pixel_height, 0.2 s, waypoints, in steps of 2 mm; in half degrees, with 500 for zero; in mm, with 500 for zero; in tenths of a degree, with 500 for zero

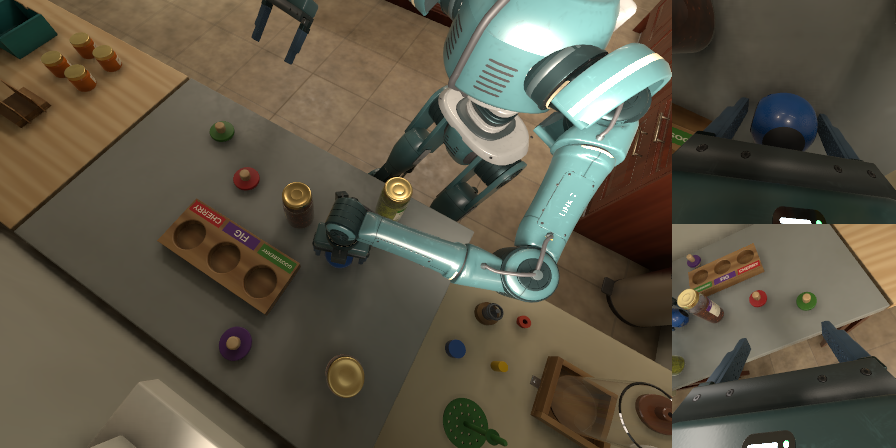R -127 491 658, -47 71 -52, -74 0 67, 100. L 37 695 217, 0 100 0, 98 0 -20, 94. Base. Camera 1571, 4 92 39, 100 -4 0

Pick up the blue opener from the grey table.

R273045540500499499500 L339253438500500500460 B500500500
